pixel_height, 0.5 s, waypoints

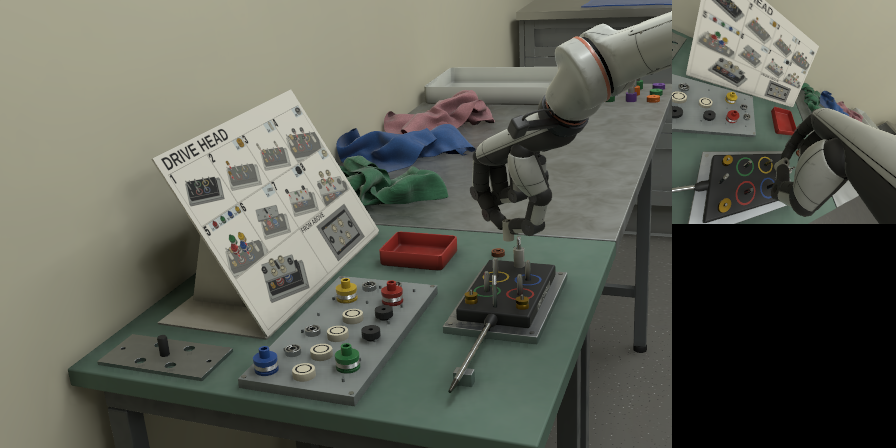R 207 489 1217, -1 100 4, -53 -4 85, 1, tips 24 50 154, 26 81 156, 9 64 89, -14 61 79, -31 59 72. Base. Camera 599, -3 35 94, 100 9 0

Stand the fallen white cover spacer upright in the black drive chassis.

R494261098500503502499t501506498i501494497m500500500r500501500l501500500 B500500500
